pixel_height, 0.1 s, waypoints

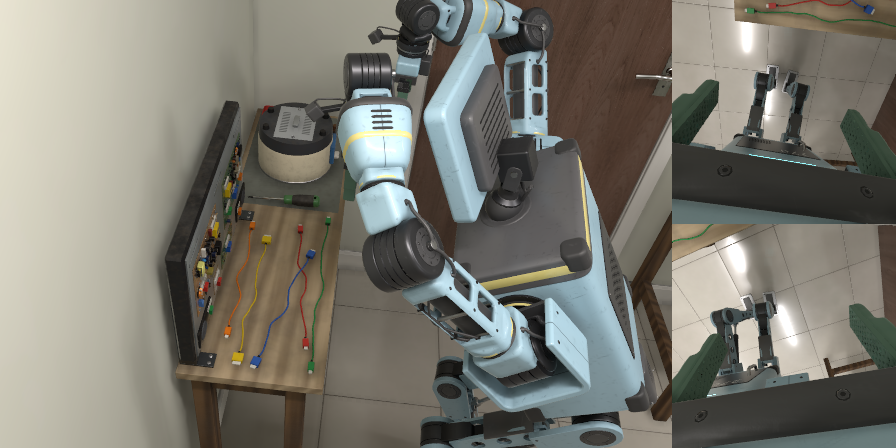R 209 810 1288, 0 100 0, 21 0 98, 110. L 89 767 958, 0 100 0, 21 0 98, 110. Base. Camera 1248, 5 68 73, 100 -7 0

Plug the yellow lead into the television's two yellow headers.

R402099438 L354173481 B506483506
